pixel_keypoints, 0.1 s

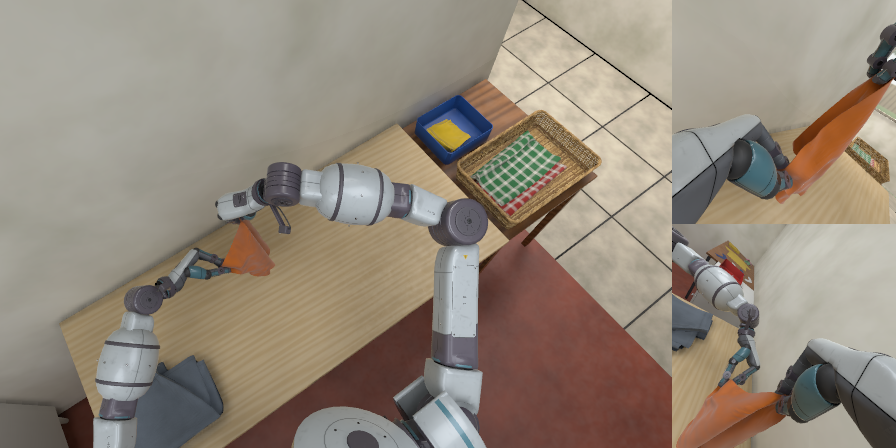R -265 -20 1150, -15 19 97, -99 5 -16, 0, tips 20 49 154, 31 62 155, 6 59 153. L -347 135 1313, 86 15 48, 13 85 -51, 0, tips 22 -50 153, 29 -64 155, 5 -56 152. Base. Camera 1500, -4 -43 -90

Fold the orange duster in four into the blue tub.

R399471510409487509399486509t506539482i497474487m501490494 L344557487383568496383560496t505464482i499527487m502508495 B500500500
